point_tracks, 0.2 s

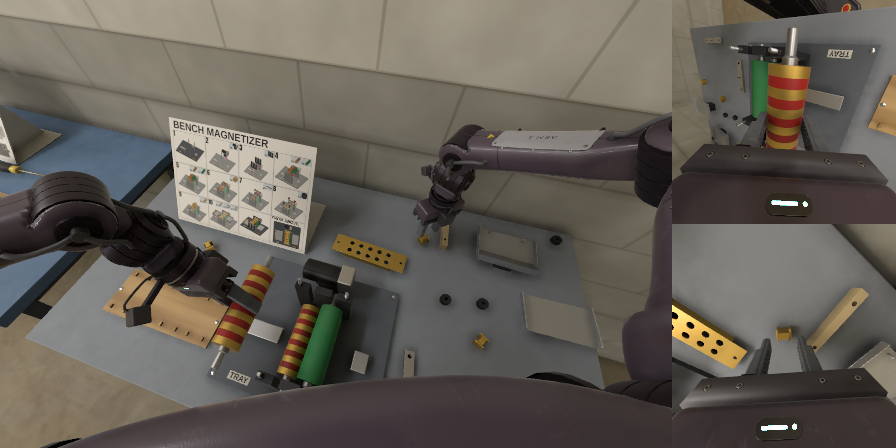R 255 16 760, 0 59 81, 93 -30 22, 37. L -168 148 499, 53 63 58, -80 13 59, 48. Base. Camera 1510, 0 -59 -81
0: (440.6, 200.5, 0.663)
1: (418.2, 232.0, 0.754)
2: (435.7, 225.7, 0.766)
10: (188.0, 269.2, 0.430)
11: (232.3, 303.2, 0.519)
12: (254.6, 304.9, 0.480)
base: (0.000, 0.000, 0.000)

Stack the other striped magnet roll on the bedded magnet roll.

0: (440.9, 200.6, 0.663)
1: (418.4, 232.0, 0.754)
2: (435.8, 225.8, 0.766)
10: (212.8, 277.0, 0.429)
11: (259.6, 310.7, 0.509)
12: (278.4, 311.2, 0.472)
